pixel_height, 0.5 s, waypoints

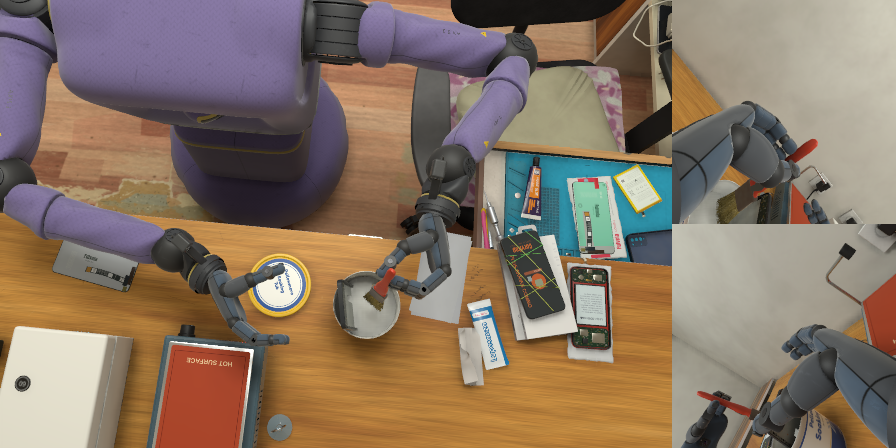R -77 829 85, 98 -20 4, 4 0 -100, 83, tips 17 -11 104, 26 92 107, 7 92 107. L 91 764 108, -83 -6 -55, -55 1 83, 5, tips 14 -19 106, 26 -40 100, 7 -40 100. Camera 1111, 1 97 24, 100 -1 0

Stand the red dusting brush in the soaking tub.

R277303283500500500500t500500501i500500500m500500500 L393279273494501506495t502487497i500504498m500504498
